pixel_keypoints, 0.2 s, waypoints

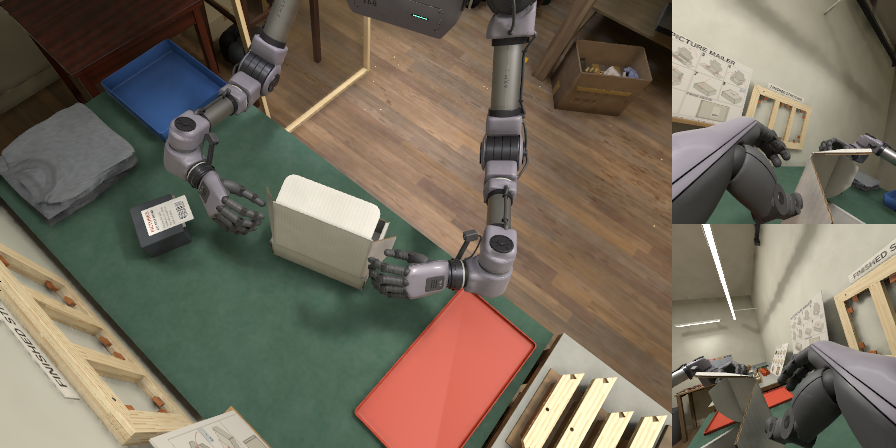R -172 -31 940, 87 38 32, 4 59 -80, 43, tips 15 18 124, 23 76 125, 5 76 125, -13 77 122, -34 76 110. L 98 74 898, -78 -27 57, 63 -34 70, 43, tips 15 -18 124, 23 -76 125, 5 -76 125, -13 -77 122, -34 -77 110. Base. Camera 1047, 3 -43 -90

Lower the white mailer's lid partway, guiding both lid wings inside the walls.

R378439512431460514427485508t499500500i500500500m500500500r500500500l500500500 L594567514553532516534548511t500500500i500500500m500500500r500500500l500500500 B500500500
